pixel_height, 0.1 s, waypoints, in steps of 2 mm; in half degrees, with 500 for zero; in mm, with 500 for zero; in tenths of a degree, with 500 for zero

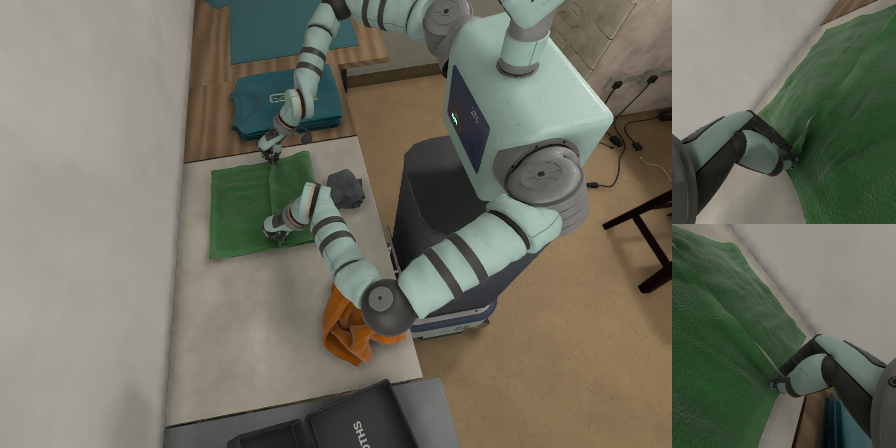R -230 794 693, -7 100 -2, -96 -7 -27, 0, tips 13 32 105, 14 43 105, 5 37 53. L -187 794 438, -7 100 0, 100 7 2, 0, tips 14 -33 104, 14 -47 105, 5 -38 52. Base. Camera 1648, -4 86 51, 100 5 0

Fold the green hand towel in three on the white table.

R270161425500501502500t501516494i503485494m500500500 L277237425500500501500t500490496i502510495m500500500 B500500500
